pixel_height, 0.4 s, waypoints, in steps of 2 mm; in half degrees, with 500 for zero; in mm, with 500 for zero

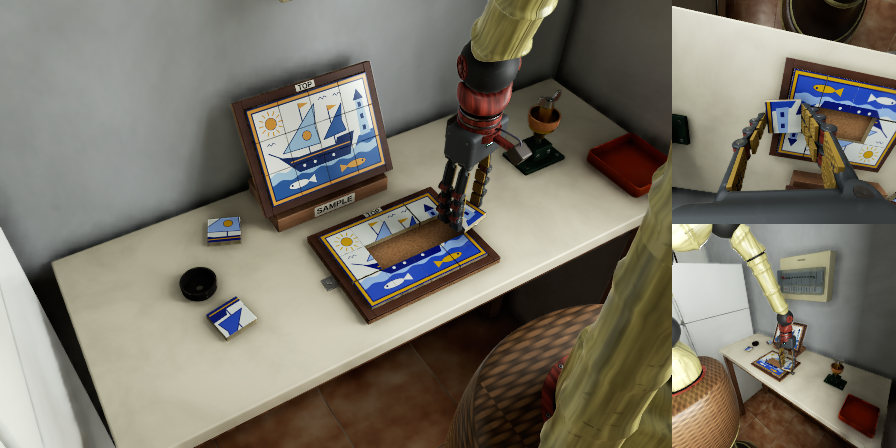R 214 782 805, 1 100 1, -73 2 -68, 56. Camera 1663, 0 72 70, 100 0 0

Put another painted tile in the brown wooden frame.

R445212436500526502494
